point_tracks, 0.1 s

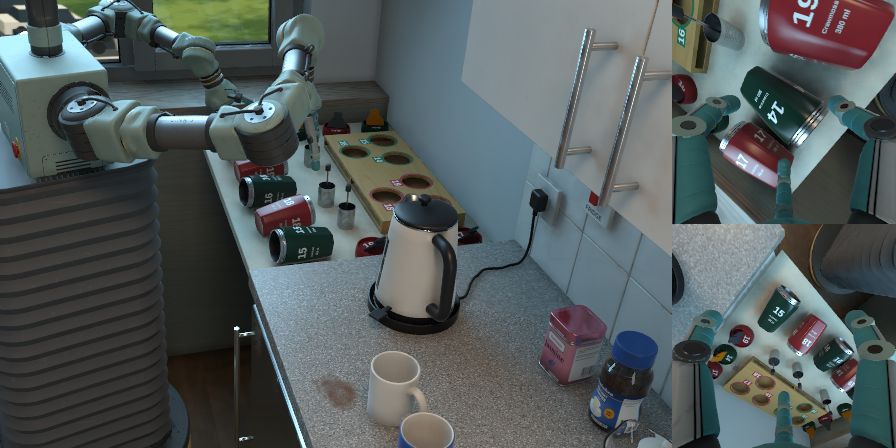R -84 -159 1640, -7 86 51, -52 -47 72, 142, tips 0 -82 147, 71 41 147, -71 41 147. L -265 -259 2133, 37 75 55, -27 65 -71, 108, tips 0 62 147, 54 -31 146, -54 -31 146. Base. Camera 1827, 6 -86 -51
0: (297.3, 93.2, 1.579)
1: (314.2, 163.0, 1.582)
2: (276.9, 132.4, 1.698)
3: (0.000, -0.082, 0.147)
4: (0.071, 0.041, 0.147)
5: (-0.071, 0.041, 0.147)
10: (218.3, 91.2, 2.067)
11: (229.4, 141.9, 2.088)
12: (246.3, 115.1, 2.178)
13: (0.000, 0.062, 0.147)
14: (0.054, -0.031, 0.146)
15: (-0.054, -0.031, 0.146)
base: (0.000, 0.000, 0.000)

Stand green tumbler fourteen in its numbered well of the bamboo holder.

0: (297.4, 93.3, 1.579)
1: (314.3, 163.0, 1.582)
2: (277.0, 132.5, 1.698)
10: (223.2, 100.3, 2.082)
11: (234.4, 150.3, 2.103)
12: (250.7, 123.8, 2.193)
13: (0.000, 0.058, 0.147)
14: (0.052, -0.030, 0.146)
15: (-0.052, -0.030, 0.146)
